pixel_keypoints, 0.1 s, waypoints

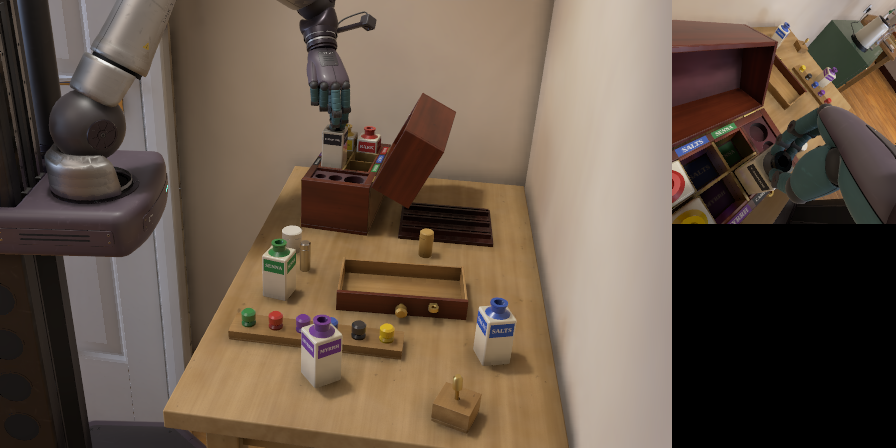R 0 -200 1447, -1 90 44, 25 43 -87, 14, tips 15 31 124, 24 59 126, 6 61 125, -10 43 56, -22 42 51. Base. Camera 667, 3 -89 -45

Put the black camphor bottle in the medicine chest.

R500261503498349499500354507t502517494i498490497m500492497r500500500l501499501 B500500500
